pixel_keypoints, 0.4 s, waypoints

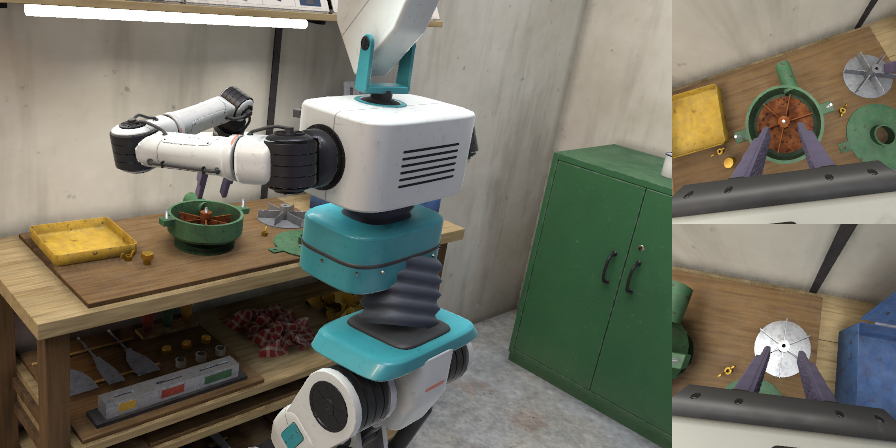R -117 -100 1966, -38 72 58, 73 -15 66, 50. L -298 -78 1713, -31 71 63, 86 -7 51, 50. Base. Camera 708, 12 -93 -34

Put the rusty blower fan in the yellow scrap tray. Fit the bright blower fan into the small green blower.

R464421520440471520457467517 L380425525382478523359480525 B500500500
